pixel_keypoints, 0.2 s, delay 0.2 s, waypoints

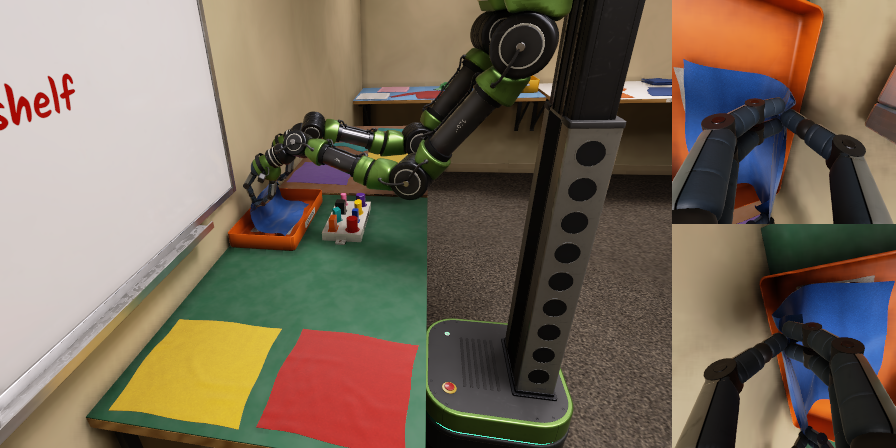R -210 -170 1434, -33 78 54, 90 44 -7, 0, tips 0 -6 144, 12 7 146, -12 7 145. L -248 -74 1272, -35 81 47, -93 -36 -6, 0, tips 0 6 143, 12 -8 145, -12 -8 145. Base. Camera 614, -6 -89 -46

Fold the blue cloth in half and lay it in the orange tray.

R451389506441433505446436504t500503499i500497499m500499500 L430420505419470505428473505t500499500i500502499m500501500 B500500500
